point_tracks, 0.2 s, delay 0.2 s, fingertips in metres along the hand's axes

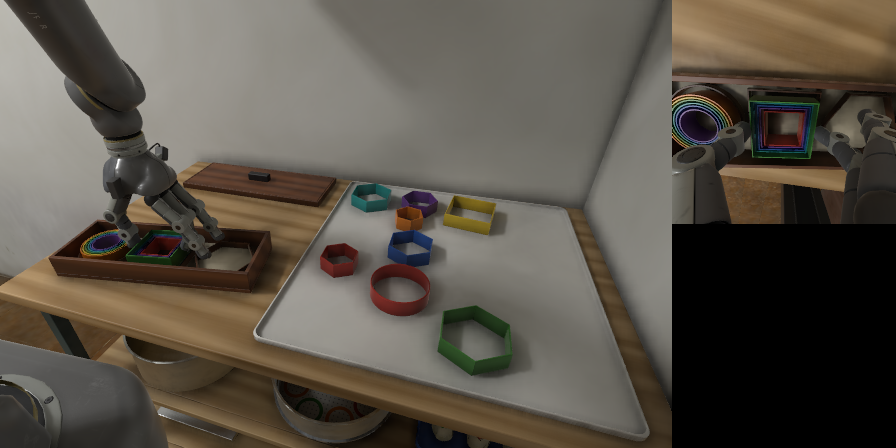R -335 29 716, 4 85 53, 99 4 -14, 84, tips 0 -56 176, 30 103 172, 0 51 178, -30 103 172. Base. Camera 458, -2 -85 -53
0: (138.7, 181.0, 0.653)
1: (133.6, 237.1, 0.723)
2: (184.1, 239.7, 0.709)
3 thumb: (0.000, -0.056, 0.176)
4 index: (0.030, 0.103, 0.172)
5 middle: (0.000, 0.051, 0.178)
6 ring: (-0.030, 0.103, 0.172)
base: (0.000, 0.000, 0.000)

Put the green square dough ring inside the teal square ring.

0: (139.8, 184.9, 0.657)
1: (138.0, 240.4, 0.727)
2: (181.4, 242.6, 0.714)
3 thumb: (0.000, -0.052, 0.176)
5 middle: (0.000, 0.044, 0.178)
